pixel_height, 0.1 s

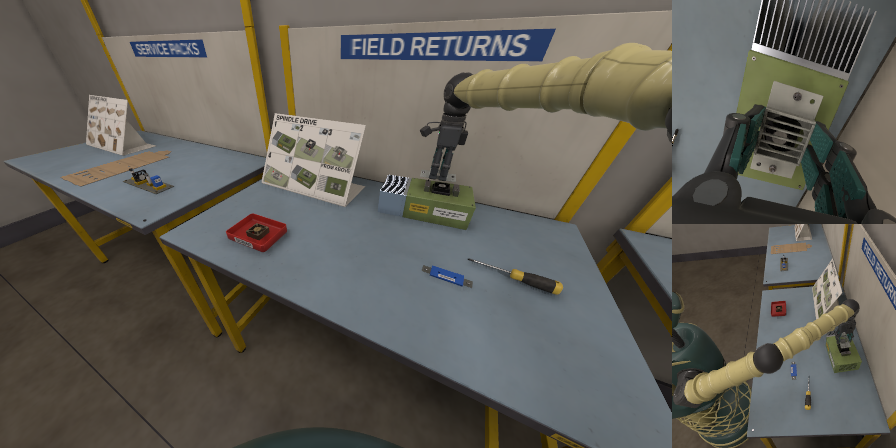R 340 316 729, -1 100 0, 37 0 93, 54. Base. Camera 476, 0 59 81, 100 0 0

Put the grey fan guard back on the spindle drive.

R439171157500500500487 B500500500
